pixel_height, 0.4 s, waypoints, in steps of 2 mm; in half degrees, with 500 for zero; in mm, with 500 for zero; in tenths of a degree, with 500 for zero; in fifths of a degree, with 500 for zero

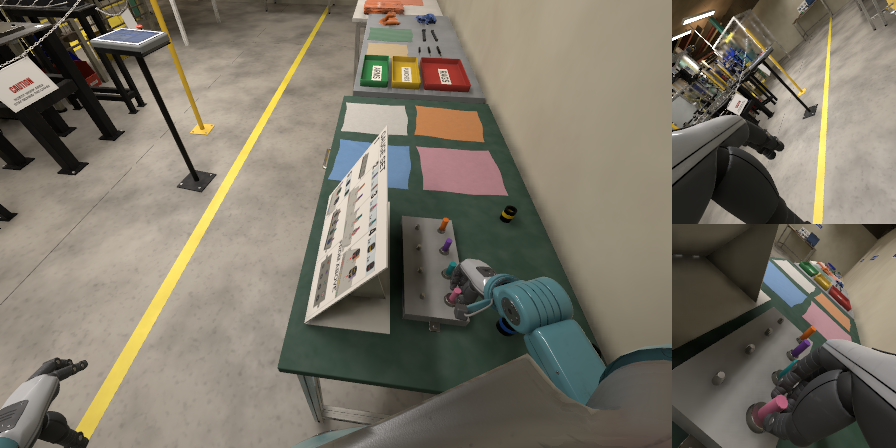R 268 575 301, -5 100 6, 9 -5 99, 11, tips 15 33 124, 21 63 126, 4 56 125. L -416 540 89, -9 98 18, 43 20 -88, 96, tips 15 12 123, 21 -106 124, 4 -106 125. Base. Head -20 49. Camera 1492, 0 75 66, 100 0 0

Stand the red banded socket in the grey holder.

R463284476500500500525t500488500i500510500m500516500 L077402476 B500500500 E499500
